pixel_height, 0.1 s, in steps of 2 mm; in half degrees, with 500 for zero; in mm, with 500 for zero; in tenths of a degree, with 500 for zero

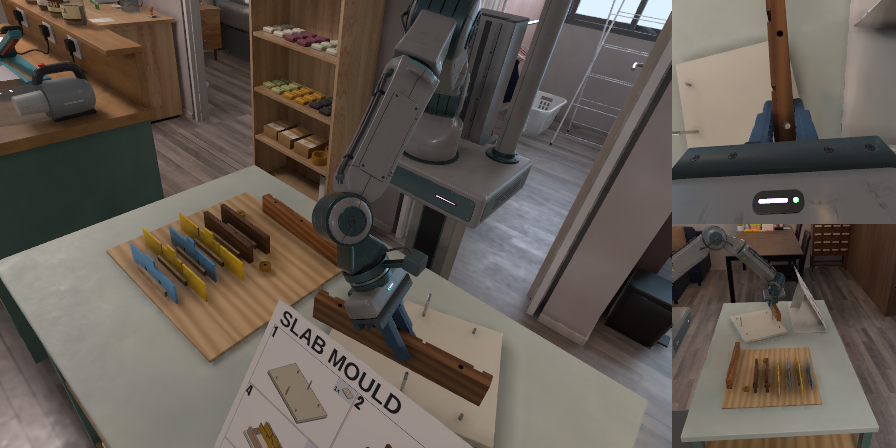R 155 516 408, 52 80 -30, -51 0 -86, 22. Base. Camera 1454, 5 59 81, 100 -9 0

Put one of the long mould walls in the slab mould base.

R418356466500484499479 B500500500
